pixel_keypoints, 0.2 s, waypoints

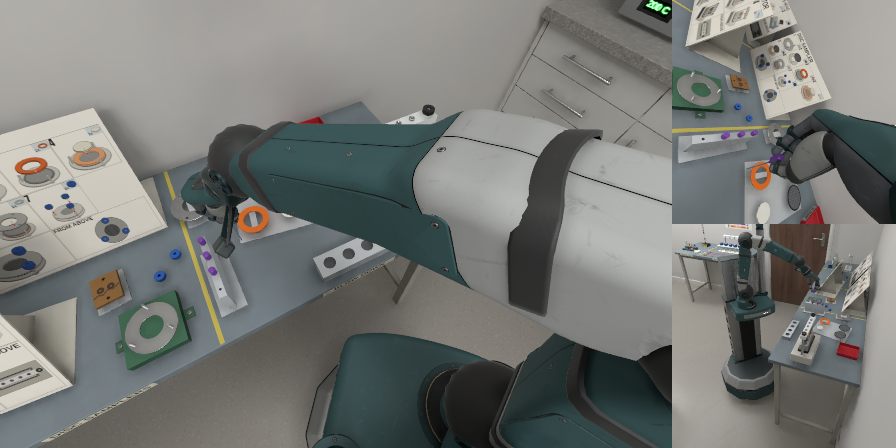R -190 -14 535, 7 37 92, -92 -34 21, 5, tips 15 36 124, 24 57 125, 6 56 125. Base. Camera 1462, 0 -53 -85

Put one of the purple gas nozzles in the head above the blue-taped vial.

R382387520417451515408445515t501509497i499495498m500496498 B500500500
